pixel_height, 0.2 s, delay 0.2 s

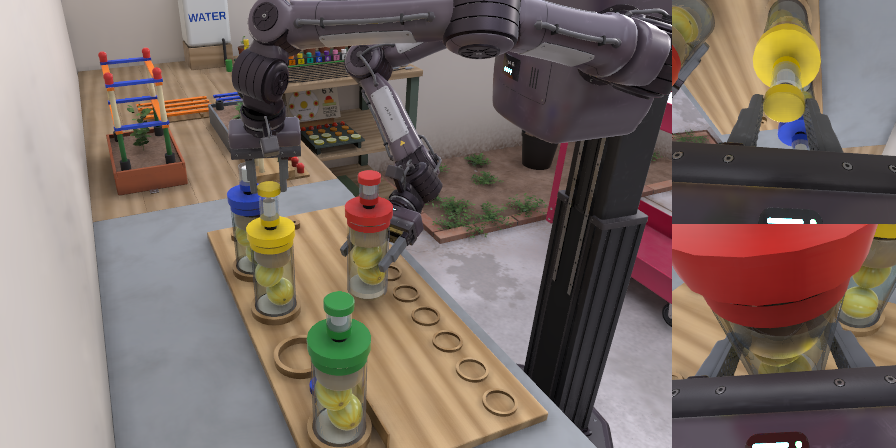R 51 598 929, -57 38 -73, -78 0 62, 77. L -118 439 913, -3 97 26, -99 0 -11, 39. Base. Camera 727, 0 49 87, 100 1 0

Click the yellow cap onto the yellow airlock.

R364254131500500500483 L267187281511500501487 B500500500
